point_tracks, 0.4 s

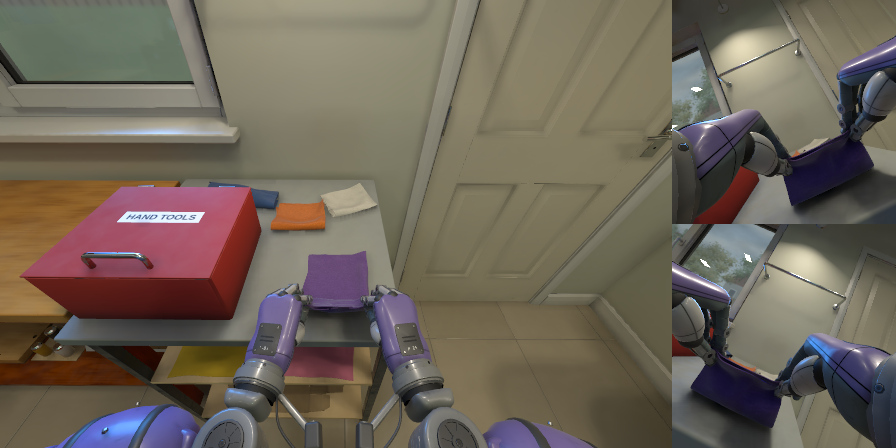R 59 144 462, -23 0 97, 0 -100 0, 0, tips 14 40 126, 21 52 126, 3 50 127, -12 47 122. L -54 144 462, 22 0 98, 0 100 0, 0, tips 12 -39 126, 18 -52 126, 3 -51 126, -13 -47 122. Base. Head 0 42. Camera 1344, 0 -74 -67
0: (399.1, 329.1, 0.345)
1: (367.6, 307.8, 0.462)
2: (367.6, 296.7, 0.462)
3: (0.014, 0.040, 0.126)
4: (0.021, 0.052, 0.126)
5: (0.003, 0.050, 0.127)
6: (-0.012, 0.047, 0.122)
10: (275.4, 329.0, 0.345)
11: (305.2, 307.6, 0.462)
12: (305.1, 296.6, 0.462)
13: (0.012, -0.039, 0.126)
14: (0.018, -0.052, 0.126)
15: (0.003, -0.051, 0.126)
16: (-0.013, -0.047, 0.122)
base: (0.000, 0.000, 0.000)
head: (-0.001, 0.731)

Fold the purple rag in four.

0: (398.5, 296.1, 0.355)
1: (368.0, 293.3, 0.469)
2: (367.7, 282.2, 0.472)
3: (0.018, 0.066, 0.116)
4: (0.020, 0.036, 0.120)
5: (0.005, 0.041, 0.122)
10: (277.0, 296.9, 0.354)
11: (305.6, 293.8, 0.468)
12: (305.8, 282.7, 0.472)
13: (0.017, -0.064, 0.117)
14: (0.019, -0.037, 0.121)
15: (0.004, -0.043, 0.122)
